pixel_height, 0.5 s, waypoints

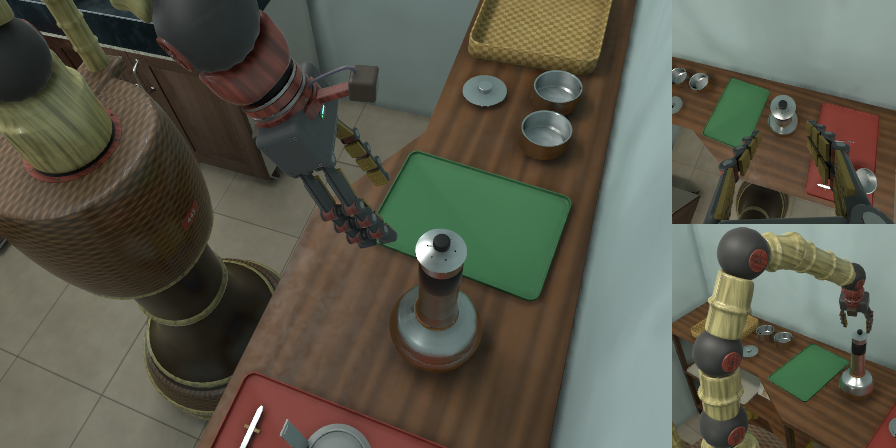R -19 501 344, 41 91 -5, -9 -1 -100, 73. Base. Camera 930, -11 84 53, 99 13 0

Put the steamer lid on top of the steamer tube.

R344193445501500501507 B500500500
